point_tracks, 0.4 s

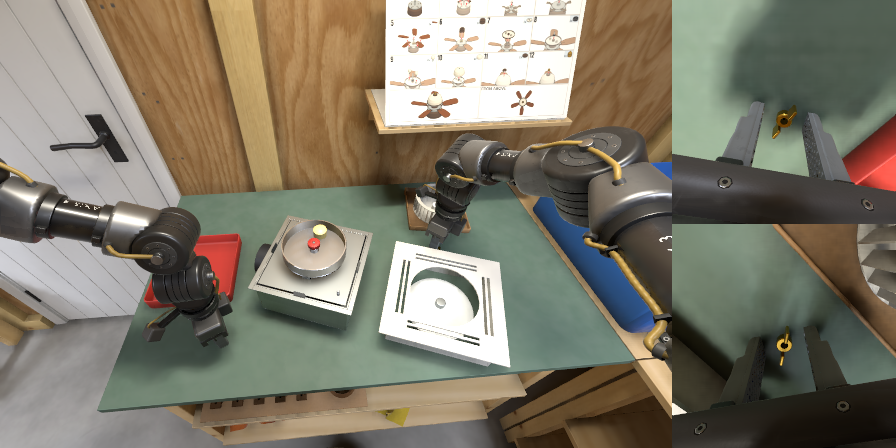R 270 55 817, 0 69 73, 62 -57 54, 37. L -249 233 651, 0 68 73, -49 -64 59, 37. Base. Head 0 47. Camera 648, 0 -68 -73
0: (447.2, 211.8, 0.730)
1: (430.6, 250.2, 0.802)
2: (439.9, 237.3, 0.833)
10: (200.6, 304.5, 0.563)
11: (215.2, 320.8, 0.668)
12: (222.2, 343.4, 0.634)
base: (0.000, 0.000, 0.000)
head: (0.001, 0.819)

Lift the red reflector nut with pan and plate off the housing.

0: (448.8, 207.9, 0.719)
1: (431.8, 247.1, 0.791)
2: (441.2, 234.2, 0.822)
10: (198.9, 301.7, 0.556)
11: (213.9, 318.6, 0.661)
12: (220.9, 341.4, 0.627)
